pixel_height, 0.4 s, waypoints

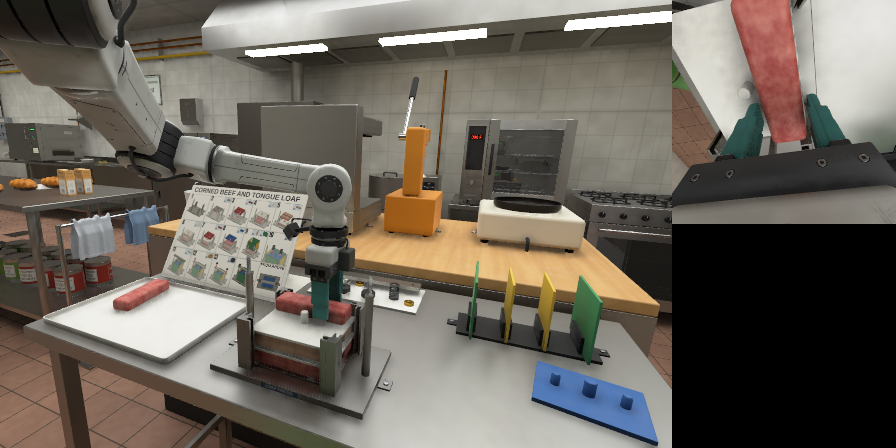R -8 292 599, 0 100 0, 39 0 92, 53. Base. Camera 400, 1 22 98, 100 -3 0

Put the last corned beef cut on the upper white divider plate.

R326299118500500500503 B500500500
